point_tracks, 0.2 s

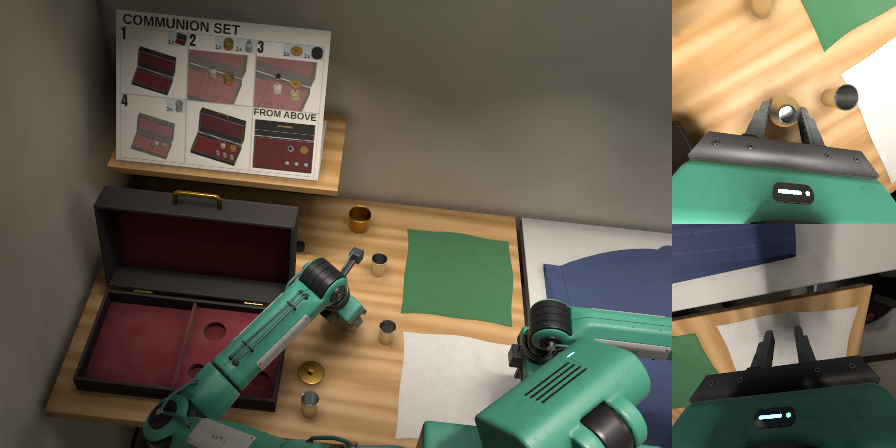R 372 319 1480, -6 66 75, -9 74 -66, 30. L 28 193 1581, 25 40 88, 69 56 -45, 42. Base. Camera 1355, 6 -66 -75
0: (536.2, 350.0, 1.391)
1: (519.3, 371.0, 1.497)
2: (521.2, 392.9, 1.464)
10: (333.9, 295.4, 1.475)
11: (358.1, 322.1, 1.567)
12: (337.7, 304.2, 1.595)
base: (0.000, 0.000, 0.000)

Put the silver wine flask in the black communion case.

0: (536.0, 350.0, 1.391)
1: (519.2, 371.0, 1.497)
2: (521.1, 392.8, 1.464)
10: (326.8, 295.5, 1.453)
11: (350.1, 321.1, 1.547)
12: (332.9, 305.9, 1.571)
